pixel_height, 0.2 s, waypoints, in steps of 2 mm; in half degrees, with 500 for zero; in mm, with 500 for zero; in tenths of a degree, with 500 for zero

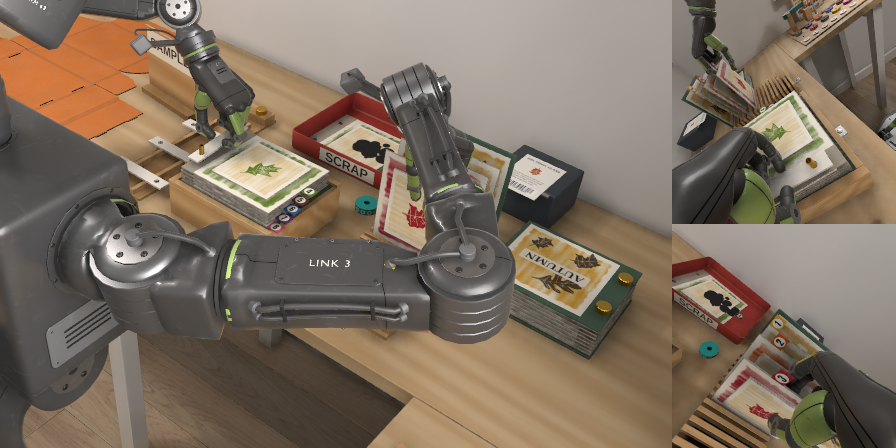R 176 688 978, -2 100 -1, 60 2 80, 20, tips 15 29 124, 23 64 125, 6 64 125, -10 40 66, -22 39 59. L -136 750 1151, -3 100 -5, -80 1 59, 9, tips 18 -30 107, 18 -63 108, 7 -45 63, -10 -43 56, -22 -42 51. Base. Camera 1632, 4 62 79, 100 -7 0

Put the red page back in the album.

R422186472500500500499t500500500m500501500r500500500l501500500 L219145439500500500491t500494497i501507496m500500500r500501500l500500500 B500500500
